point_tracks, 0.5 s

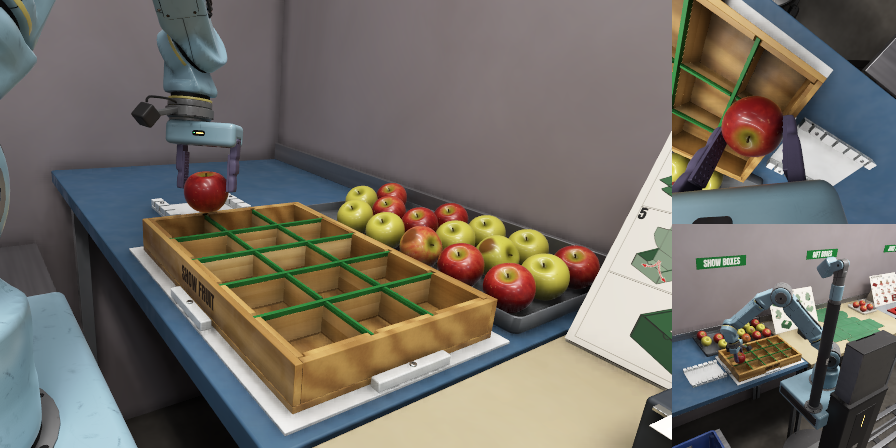R -224 -65 760, -8 99 10, -99 -9 14, 64. Base. Camera 299, 8 -95 -30
0: (189.5, 97.7, 0.749)
1: (212.3, 181.5, 0.754)
2: (159.0, 177.1, 0.766)
base: (0.000, 0.000, 0.000)

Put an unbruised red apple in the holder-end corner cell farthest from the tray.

0: (176.4, 129.1, 0.746)
1: (194.0, 213.6, 0.747)
2: (142.7, 207.1, 0.757)
